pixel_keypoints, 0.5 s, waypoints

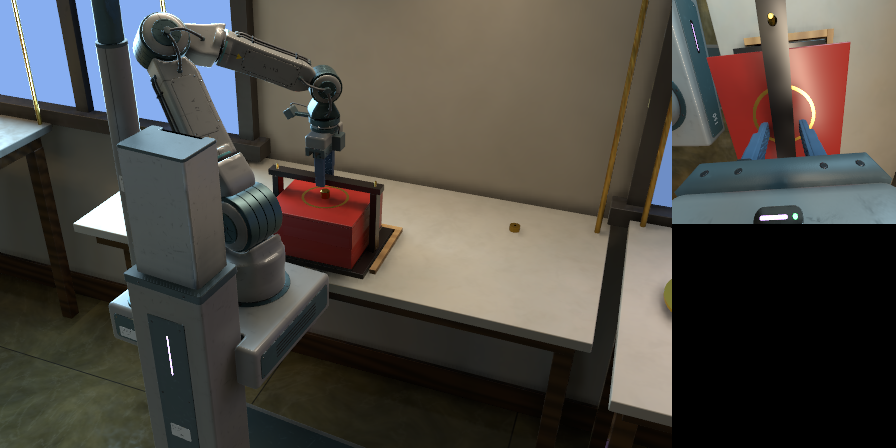R -26 -109 1696, 0 87 50, 38 -46 80, 42. Base. Camera 939, 0 -87 -50

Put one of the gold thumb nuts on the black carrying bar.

R484336497479415498488401495
